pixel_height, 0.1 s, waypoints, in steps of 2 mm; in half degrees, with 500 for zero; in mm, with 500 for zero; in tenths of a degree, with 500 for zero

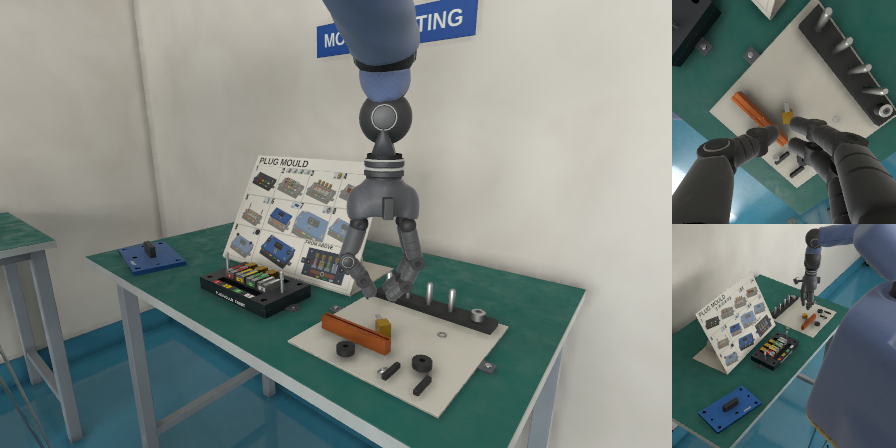R 71 258 582, 0 100 0, 100 0 6, 12, tips 0 -18 177, 15 16 178, -15 17 178. Base. Camera 1136, 0 26 97, 100 1 0

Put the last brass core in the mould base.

R383287438499506500499t500501500i500500500m500499500 B500501500
